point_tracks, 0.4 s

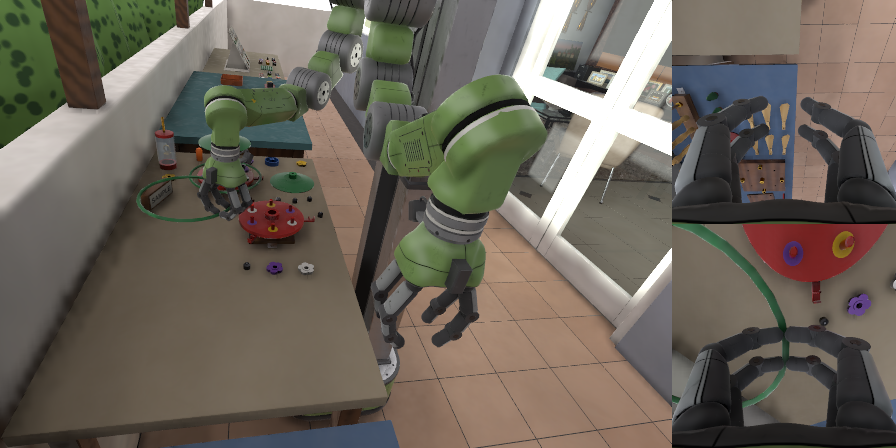R -267 -24 878, -17 82 54, 89 37 -28, 1, tips 18 -8 129, 18 9 130, -18 9 129, -18 -8 129. L 98 128 459, -13 83 54, 98 3 20, 36, tips 18 26 146, 18 -26 146, -18 -26 146, -18 26 146. Base. Camera 611, 13 -83 -54
0: (224.2, 167.7, 0.812)
1: (220.2, 211.4, 0.881)
2: (227.2, 214.6, 0.875)
3: (0.018, -0.008, 0.129)
4: (0.018, 0.009, 0.130)
5: (-0.018, 0.009, 0.129)
6: (-0.018, -0.008, 0.129)
10: (441.4, 249.2, 0.394)
11: (434.2, 324.3, 0.464)
12: (392.5, 325.5, 0.454)
13: (0.018, 0.026, 0.146)
14: (0.018, -0.026, 0.146)
15: (-0.018, -0.026, 0.146)
16: (-0.018, 0.026, 0.146)
base: (0.000, 0.000, 0.000)

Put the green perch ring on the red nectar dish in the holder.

0: (267.5, 162.6, 0.821)
1: (260.3, 204.9, 0.893)
2: (266.2, 208.6, 0.885)
3: (0.018, 0.008, 0.117)
4: (0.018, -0.017, 0.109)
5: (-0.018, -0.018, 0.109)
6: (-0.018, 0.018, 0.109)
10: (441.3, 249.3, 0.394)
11: (434.2, 324.5, 0.464)
12: (392.2, 325.7, 0.453)
14: (0.018, -0.026, 0.147)
15: (-0.018, -0.026, 0.147)
16: (-0.018, 0.026, 0.147)
